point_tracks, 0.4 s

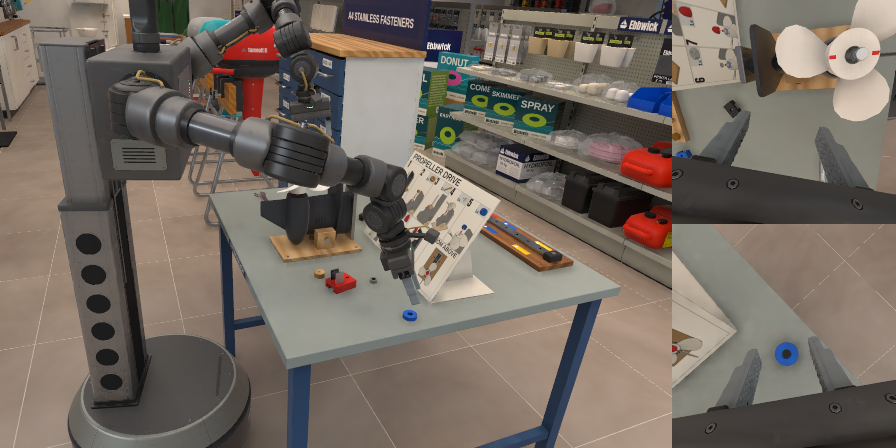R 181 156 1144, 36 87 33, -14 40 -91, 52. L -60 -231 1426, 12 91 39, -99 14 -2, 72. Base. Camera 676, 6 -91 -41
0: (397.0, 246.0, 1.104)
1: (413.9, 282.8, 1.176)
2: (413.8, 299.3, 1.111)
10: (308.1, 99.9, 1.379)
11: (298.2, 144.5, 1.425)
12: (330.0, 140.0, 1.427)
base: (0.000, 0.000, 0.000)

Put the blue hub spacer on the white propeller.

0: (395.6, 253.6, 1.115)
1: (412.3, 289.5, 1.187)
2: (412.6, 306.3, 1.122)
10: (315.3, 107.2, 1.452)
11: (316.4, 151.7, 1.468)
12: (335.6, 140.9, 1.527)
